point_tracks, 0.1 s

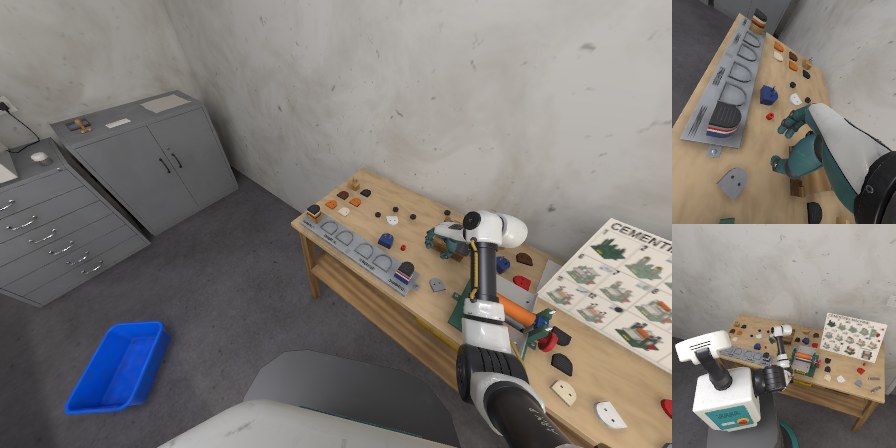R 330 85 730, 1 67 74, -51 -64 58, 37, tips 15 22 124, 24 74 126, 6 75 125, -10 40 66, -21 39 60. Base. Camera 727, 0 -66 -75
0: (449.9, 224.8, 0.641)
1: (443.0, 255.5, 0.714)
2: (429.4, 243.1, 0.747)
3: (0.015, 0.022, 0.124)
4: (0.024, 0.074, 0.126)
5: (0.006, 0.075, 0.125)
6: (-0.010, 0.040, 0.066)
7: (-0.021, 0.039, 0.060)
base: (0.000, 0.000, 0.000)

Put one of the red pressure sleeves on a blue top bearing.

0: (433.1, 219.1, 0.685)
1: (427.5, 248.9, 0.757)
2: (416.6, 236.9, 0.792)
3: (0.015, 0.020, 0.124)
4: (0.024, 0.073, 0.126)
5: (0.006, 0.074, 0.125)
